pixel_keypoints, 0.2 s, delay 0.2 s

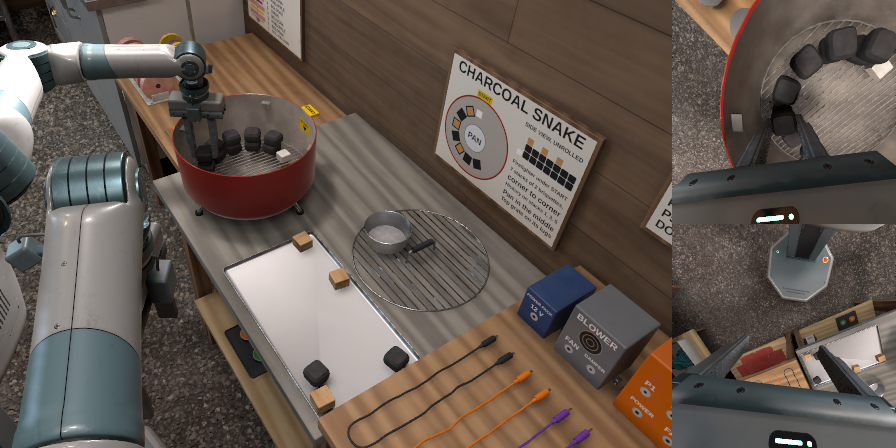R -219 159 675, -3 72 70, -1 -70 72, 128. L -343 -189 1458, -4 72 70, 100 5 0, 43. Base. Camera 1034, 3 -72 -70

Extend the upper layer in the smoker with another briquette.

R297602500304781500332622500 L362338506380397506359395506 B500500500
